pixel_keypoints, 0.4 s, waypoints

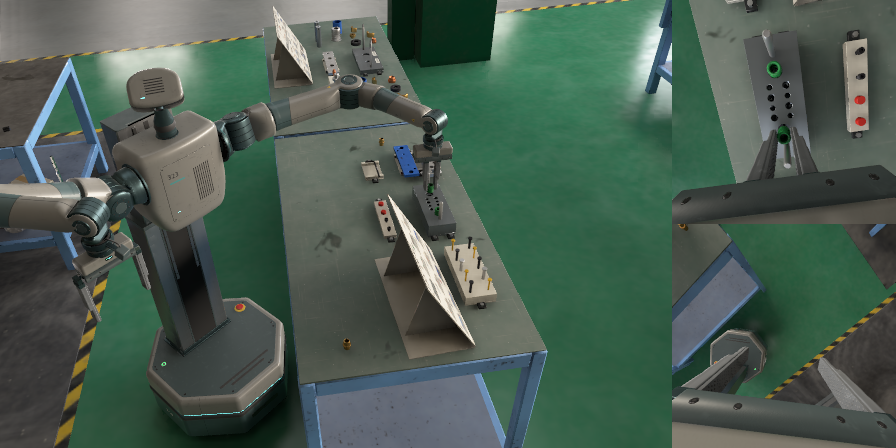R -525 185 1480, 5 77 63, -68 49 -55, 128. L 337 -137 2159, 5 77 63, -99 12 -7, 24. Base. Camera 1360, -5 -77 -63

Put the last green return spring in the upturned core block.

R272557500312586500259637500 L594399499588443499597442499 B500500500
